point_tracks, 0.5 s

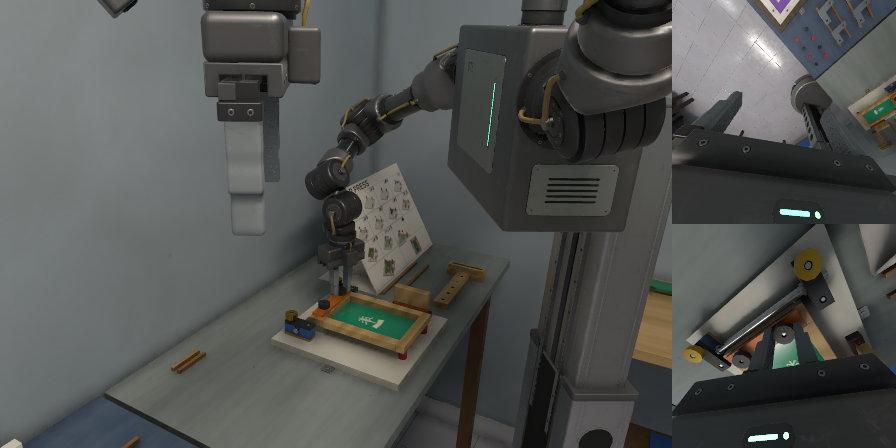R 12 159 1322, -2 93 35, 80 -20 57, 27. L -57 -27 394, -2 93 36, -2 -36 93, 110. Base. Camera 703, 2 -93 -36
0: (340.7, 242.4, 1.280)
1: (332.1, 289.5, 1.309)
2: (347.1, 284.4, 1.336)
10: (251.8, 13.1, 0.352)
11: (266.8, 164.9, 0.455)
12: (246.4, 217.7, 0.334)
base: (0.000, 0.000, 0.000)

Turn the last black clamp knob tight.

0: (340.7, 242.6, 1.279)
1: (335.9, 286.5, 1.325)
2: (343.5, 287.9, 1.318)
10: (252.1, 12.9, 0.352)
11: (266.9, 164.7, 0.455)
12: (246.6, 217.5, 0.334)
